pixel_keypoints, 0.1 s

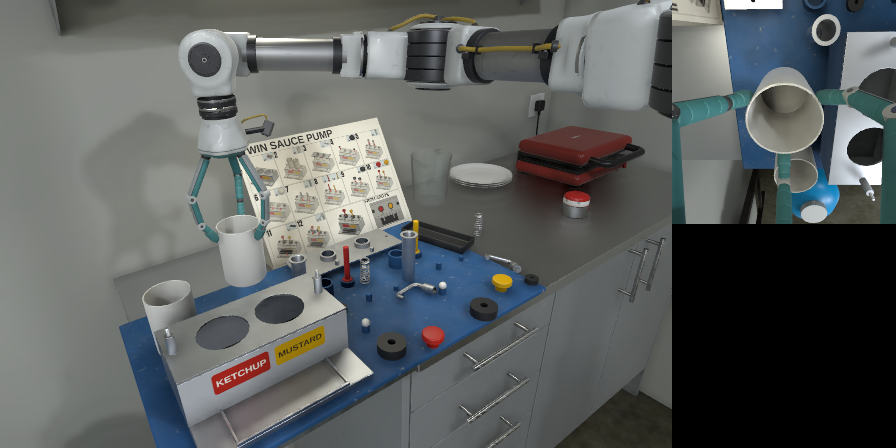R -176 9 781, 5 90 44, 5 44 -90, 71, tips 0 -42 199, 37 22 199, -36 21 199. Base. Camera 525, -6 -90 -43

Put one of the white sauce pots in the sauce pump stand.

R401400419416489419409519429t500520497i475484494m524485494 B500500500
